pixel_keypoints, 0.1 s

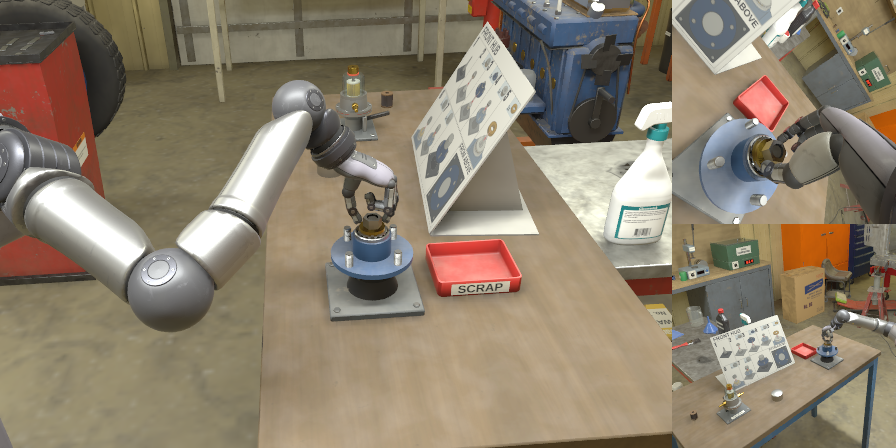R 53 -11 946, 2 86 52, 100 -3 1, 17, tips 13 19 104, 13 60 105, 5 36 62, -8 34 55. Base. Camera 619, -3 -85 -52

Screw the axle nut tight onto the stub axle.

R535375498525491493545484505t500499500i500499500m500500501r500500501 B500500500
